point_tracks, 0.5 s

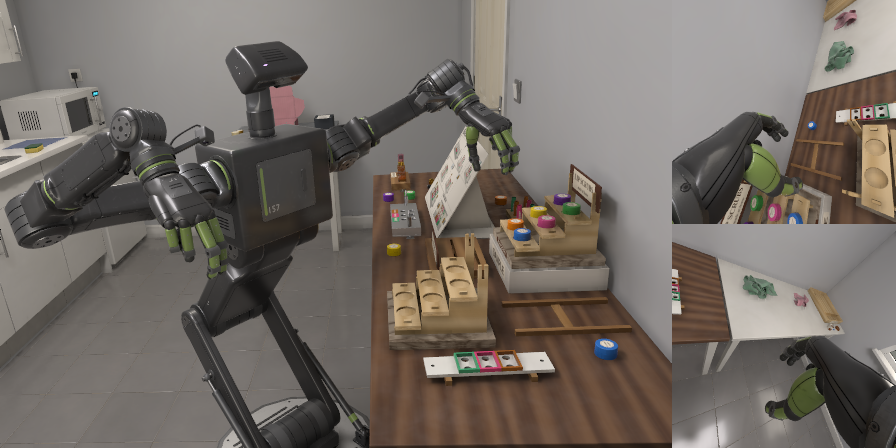R -206 57 853, 8 93 35, 67 21 -71, 67, tips 15 6 124, 24 88 126, 6 88 126, -10 40 66, -21 39 59. L 335 -124 1195, 22 93 30, -56 -13 82, 67, tips 15 -6 124, 24 -88 126, 6 -88 125, -10 -40 66, -21 -40 59. Base. Camera 671, -7 -93 -35
0: (187.7, 185.2, 0.811)
1: (187.3, 253.0, 0.883)
2: (215.7, 267.6, 0.822)
3: (0.015, 0.006, 0.124)
4: (0.024, 0.088, 0.126)
5: (0.006, 0.088, 0.126)
6: (-0.010, 0.040, 0.066)
7: (-0.021, 0.039, 0.059)
10: (482.5, 110.3, 1.159)
11: (475.1, 164.6, 1.231)
12: (507.0, 166.2, 1.160)
13: (0.015, -0.006, 0.124)
14: (0.024, -0.088, 0.126)
15: (0.006, -0.088, 0.125)
16: (-0.010, -0.040, 0.066)
17: (-0.021, -0.040, 0.059)
base: (0.000, 0.000, 0.000)

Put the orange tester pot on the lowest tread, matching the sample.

0: (187.4, 185.6, 0.810)
1: (187.0, 253.3, 0.883)
2: (215.4, 268.0, 0.822)
6: (-0.010, 0.040, 0.065)
7: (-0.022, 0.040, 0.059)
10: (482.4, 110.3, 1.159)
11: (475.0, 164.5, 1.230)
12: (507.0, 166.3, 1.160)
16: (-0.010, -0.040, 0.065)
17: (-0.022, -0.040, 0.059)
base: (-0.021, 0.025, -0.002)
